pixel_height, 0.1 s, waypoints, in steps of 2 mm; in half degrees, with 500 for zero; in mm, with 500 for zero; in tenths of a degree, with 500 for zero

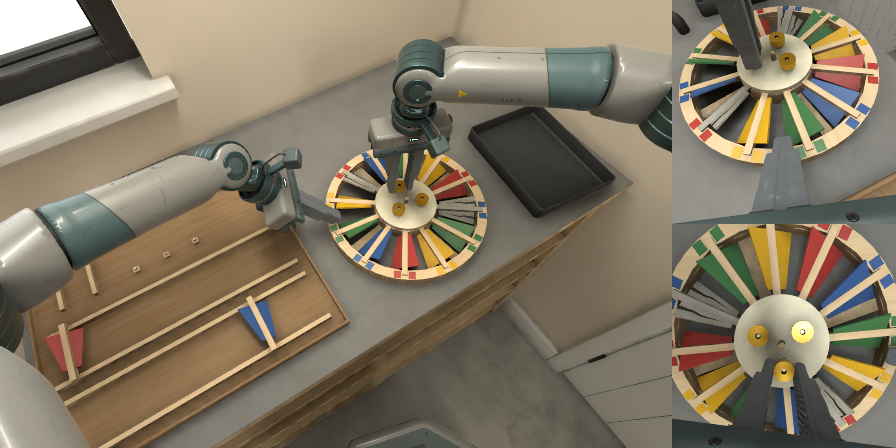R 107 625 460, 0 100 0, -98 0 -19, 24. L -27 646 399, 60 79 14, 23 0 -97, 0. Base. Camera 1549, -3 86 51, 100 3 0

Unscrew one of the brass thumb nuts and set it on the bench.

R399183462500406500476 L332216450500499500500 B500500500
